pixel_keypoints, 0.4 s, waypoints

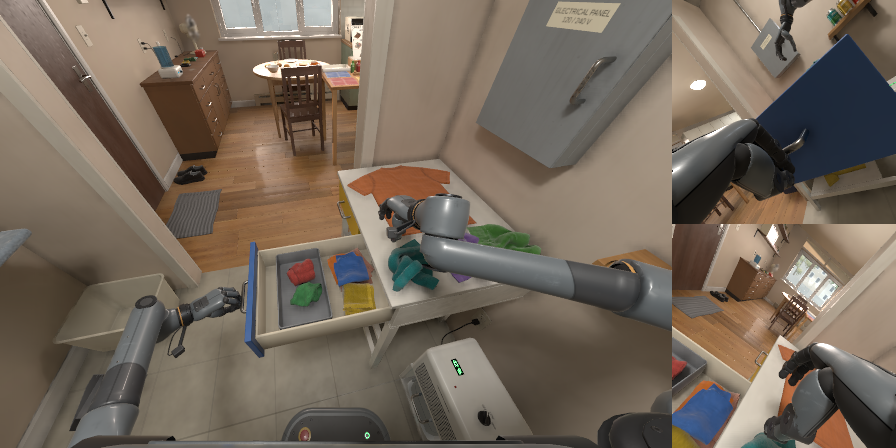R 147 6 613, -5 54 84, -20 -83 52, 56, tips 16 10 124, 27 83 125, 6 83 125, -16 84 121. L -330 273 756, 45 33 83, -65 76 5, 0, tips 16 -39 123, 24 -49 124, 6 -48 123, -13 -51 121. Base. Head 0 46. Camera 1416, 0 -70 -72

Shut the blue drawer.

R565460500558522496548483503t500500500i500501500m500500500r500500500 L385613509414619507418613507t500496499i500499500m500499500r500499500 B500500500
